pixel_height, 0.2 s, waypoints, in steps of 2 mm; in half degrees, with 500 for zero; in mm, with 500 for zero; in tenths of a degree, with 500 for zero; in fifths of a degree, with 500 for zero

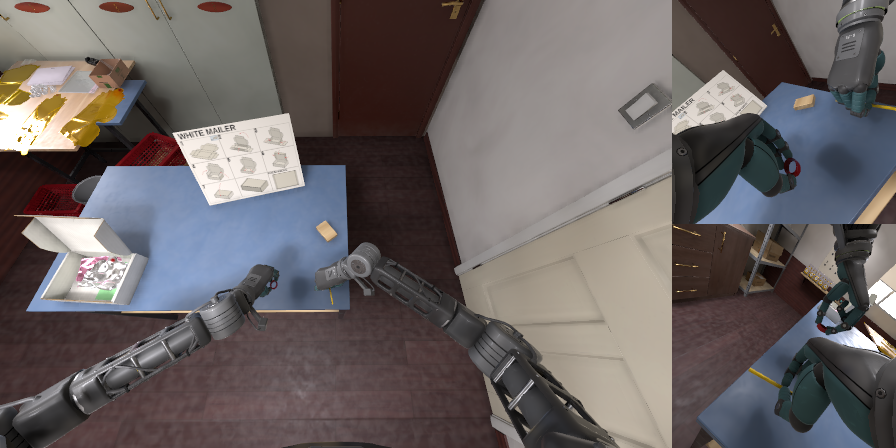R -24 776 144, 0 100 0, -98 0 -19, 0, tips 17 38 106, 19 54 107, 6 44 65, -10 42 58. L -206 720 143, 0 100 5, -26 5 -97, 17, tips 15 -28 124, 24 -64 126, 6 -57 125, -10 -43 57. Base. Head 0 64. Camera 1621, 0 90 44, 100 0 0

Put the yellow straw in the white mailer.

R329284429500517500501t501503498i500497498m500500500r500500500 L270282451500500500485t501492498i499507498m500501499r500500500 B500500500
